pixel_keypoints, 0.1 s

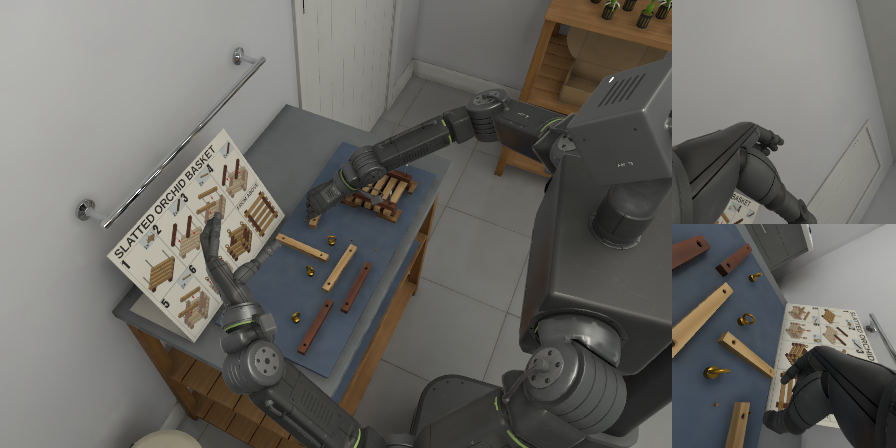R -46 -30 1393, -30 27 92, -77 49 -40, 24, tips 13 14 105, 13 64 105, 6 37 62, -8 33 56, -18 32 50. L -139 13 849, 37 -82 43, 90 43 5, 81, tips 13 10 103, 18 -89 104, 3 -89 105, -11 -90 102, -24 -88 86. Base. Camera 1195, 0 -60 -80

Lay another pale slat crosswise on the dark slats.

R485478500473496497462516490t500500500i500501500m500500500r500500500l500500500 L374614500439532500380491500 B500500500
